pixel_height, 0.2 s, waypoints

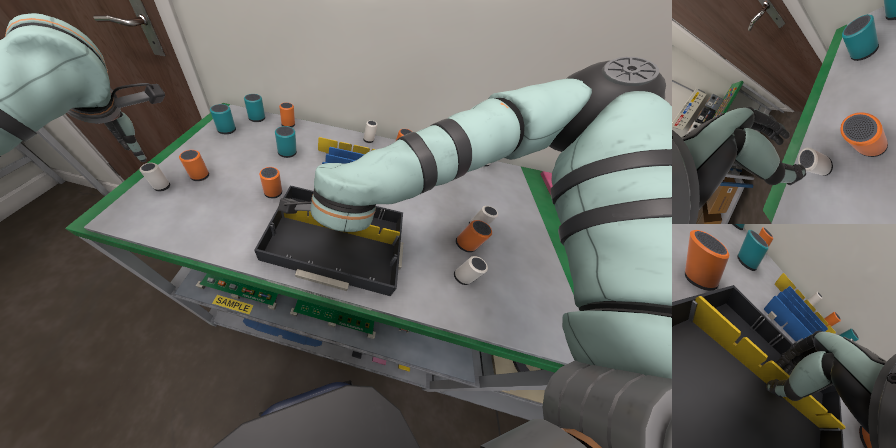R 36 365 286, -3 100 1, 27 0 96, 17, tips 12 24 105, 17 54 105, 4 54 105. L -378 300 390, 0 100 0, 71 0 -70, 42, tips 12 -12 104, 18 -67 105, 4 -67 105. Base. Head -17 38. Camera 413, 6 79 60, 100 -8 0

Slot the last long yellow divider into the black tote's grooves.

R339214064500500500501t500500500i500500500m500500500 L135149113500500500501t500500500i500500500m500500500 B500500500
